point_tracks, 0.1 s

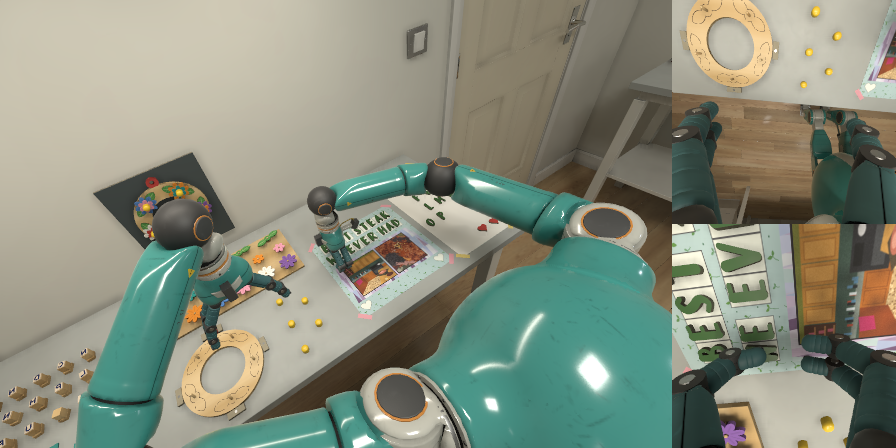R 7 109 901, 18 70 69, 46 56 -69, 32, tips 0 -25 130, 12 24 131, -12 23 131. L -160 167 567, 18 70 69, 82 -50 30, 126, tips 0 75 145, 12 -74 147, -12 -74 147. Base. Camera 717, -17 -70 -69
0: (329.8, 232.2, 0.818)
1: (333.5, 254.4, 0.919)
2: (341.6, 265.7, 0.883)
3: (0.000, -0.025, 0.130)
4: (0.012, 0.024, 0.131)
5: (-0.012, 0.023, 0.131)
10: (220.4, 275.2, 0.484)
11: (282.7, 290.8, 0.588)
12: (211.7, 336.9, 0.545)
13: (0.000, 0.075, 0.145)
14: (0.012, -0.074, 0.147)
15: (-0.012, -0.074, 0.147)
base: (0.000, 0.000, 0.000)

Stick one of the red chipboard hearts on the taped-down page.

0: (343.5, 225.9, 0.815)
1: (345.8, 249.8, 0.913)
2: (354.6, 259.2, 0.882)
3: (0.000, -0.022, 0.129)
4: (0.012, 0.021, 0.131)
5: (-0.012, 0.021, 0.131)
10: (220.5, 275.0, 0.484)
11: (282.8, 290.7, 0.589)
12: (211.8, 336.8, 0.545)
